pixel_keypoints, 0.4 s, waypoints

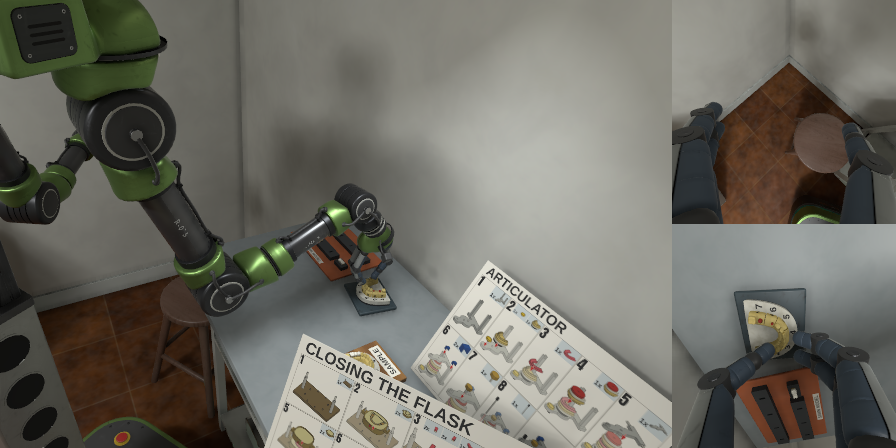R 82 130 1196, -12 83 55, -92 12 -37, 20, tips 0 -19 145, 12 18 146, -12 18 147. L -644 -163 1575, 4 34 94, 94 30 -14, 126, tips 0 75 145, 12 -74 147, -12 -74 147. Base. Camera 849, 9 -83 -56

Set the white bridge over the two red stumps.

R540511494538567493526571496i500500500m500500500 L292401500 B500500500
